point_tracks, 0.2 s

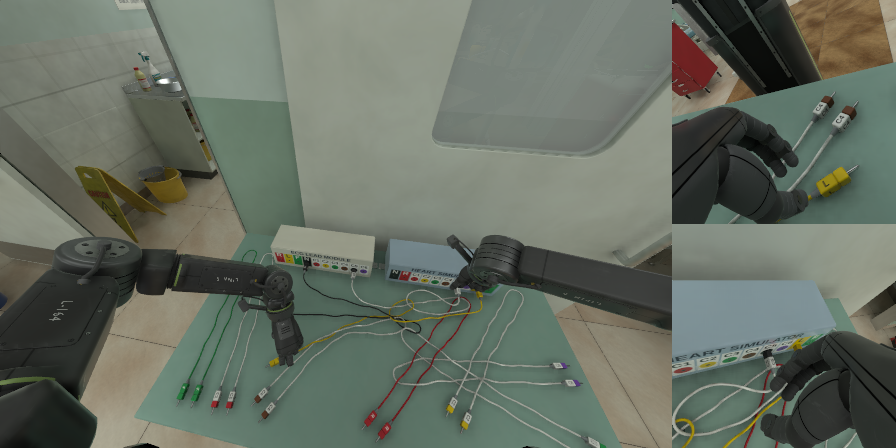R 313 156 579, -30 66 68, 84 -16 52, 19, tips 12 23 104, 20 55 105, 5 55 105, -9 34 55, -18 33 50. L -136 329 575, -14 74 66, -44 -64 63, 19, tips 13 -23 104, 20 -55 105, 5 -55 105, -8 -34 55, -18 -33 50. Base. Camera 694, 0 -70 -71
0: (492.5, 257.3, 0.497)
1: (451.8, 285.6, 0.568)
2: (460.2, 281.1, 0.589)
3: (0.012, 0.023, 0.104)
4: (0.020, 0.055, 0.105)
5: (0.005, 0.055, 0.105)
6: (-0.009, 0.034, 0.055)
7: (-0.018, 0.033, 0.050)
10: (280.9, 331.5, 0.496)
11: (279.7, 343.7, 0.587)
12: (284.1, 359.0, 0.563)
13: (0.013, -0.023, 0.104)
14: (0.020, -0.055, 0.105)
15: (0.005, -0.055, 0.105)
16: (-0.008, -0.034, 0.055)
17: (-0.018, -0.033, 0.050)
base: (0.000, 0.000, 0.000)

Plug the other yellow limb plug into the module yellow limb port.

0: (492.4, 257.3, 0.496)
1: (451.7, 285.6, 0.568)
2: (460.2, 281.1, 0.589)
4: (0.020, 0.056, 0.105)
5: (0.005, 0.056, 0.105)
6: (-0.009, 0.034, 0.056)
7: (-0.018, 0.033, 0.049)
10: (275.6, 336.0, 0.502)
11: (275.2, 347.3, 0.593)
12: (279.4, 362.8, 0.569)
13: (0.012, -0.023, 0.104)
15: (0.005, -0.056, 0.106)
